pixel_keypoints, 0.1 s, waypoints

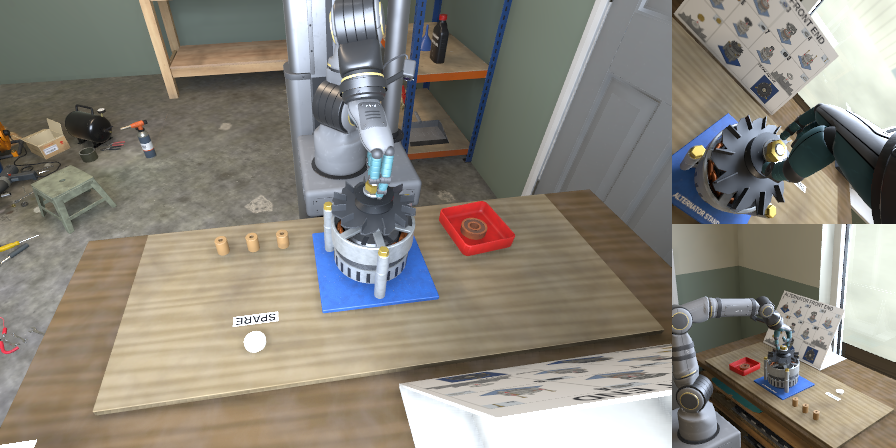R 59 -63 575, 1 74 67, 15 66 -74, 24, tips 13 14 104, 12 65 105, 6 36 62. Base. Camera 527, -1 -74 -67

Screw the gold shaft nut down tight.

R544322500525430487554443512t500500500i500500500m500500500 B500500500
